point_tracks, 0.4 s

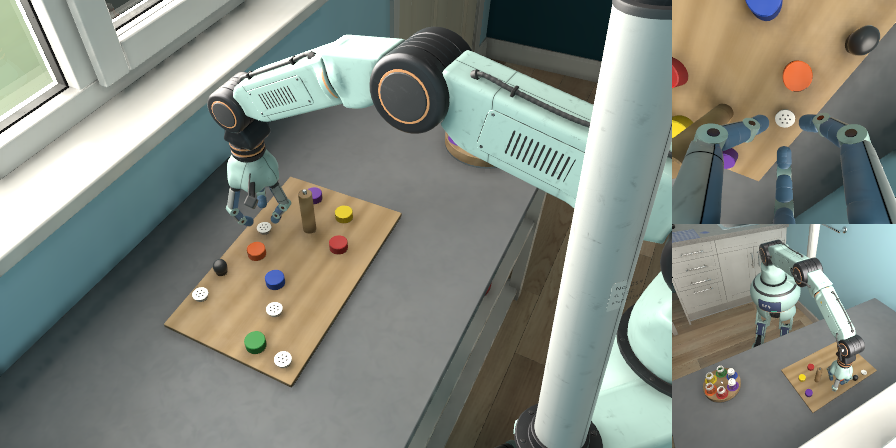R -141 -22 1136, 6 68 73, -90 -28 33, 39, tips 0 -28 147, 24 14 147, -24 14 146. Base. Camera 854, -6 -69 -72
0: (250.7, 163.7, 1.048)
1: (274.3, 215.8, 1.126)
2: (247.4, 207.2, 1.146)
3: (0.000, -0.028, 0.147)
4: (0.024, 0.014, 0.147)
5: (-0.024, 0.014, 0.146)
base: (0.000, 0.000, 0.000)

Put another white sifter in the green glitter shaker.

0: (252.6, 174.2, 1.066)
1: (275.7, 224.8, 1.144)
2: (249.1, 216.2, 1.164)
5: (-0.024, 0.015, 0.146)
